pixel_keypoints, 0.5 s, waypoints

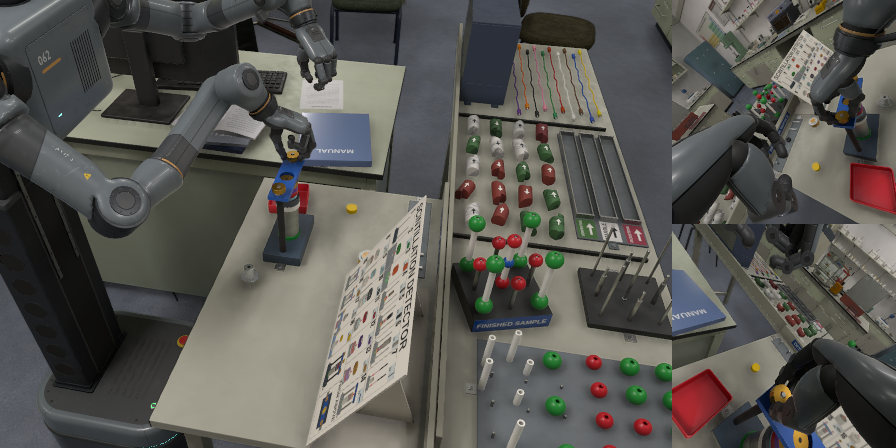R -98 -162 1310, -1 75 66, 98 -13 17, 20, tips 16 27 123, 25 64 124, 6 63 125, -13 42 57. L -50 -329 1362, -1 76 65, -63 -51 58, 11, tips 17 -27 107, 26 -65 109, 6 -44 75, -13 -40 66. Base. Camera 958, 2 -75 -66

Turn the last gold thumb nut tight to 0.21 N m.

R454324500451393503462394496t504531488i499485495m500483492r500500500 L477220500473288502483297499t500501500i500500500m500500499r500500500 B500500500
